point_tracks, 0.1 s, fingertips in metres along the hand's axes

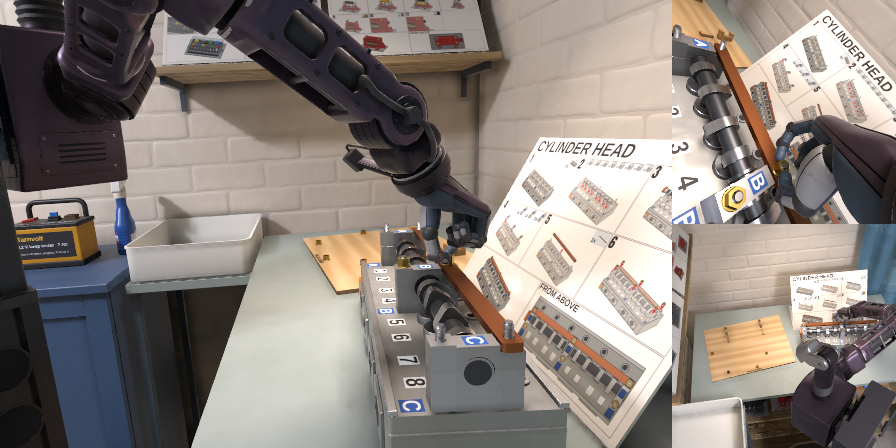R 139 47 536, 5 98 21, 87 -15 48, 0, tips 8 29 91, 22 46 92, 6 38 58, -8 34 53, -18 33 47. Base. Camera 294, -5 -98 -21
0: (448.3, 163.1, 0.511)
1: (441.7, 263.1, 0.531)
2: (454.1, 259.9, 0.540)
3 thumb: (0.008, 0.029, 0.091)
4 index: (0.022, 0.046, 0.092)
5 middle: (0.006, 0.038, 0.058)
6 ring: (-0.008, 0.034, 0.053)
7 little: (-0.018, 0.033, 0.047)
base: (0.000, 0.000, 0.000)

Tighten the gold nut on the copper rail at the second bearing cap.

0: (448.5, 163.5, 0.511)
1: (442.0, 263.4, 0.531)
2: (454.3, 260.3, 0.541)
3 thumb: (0.015, 0.034, 0.088)
4 index: (0.018, 0.042, 0.089)
5 middle: (0.006, 0.038, 0.057)
6 ring: (-0.008, 0.034, 0.052)
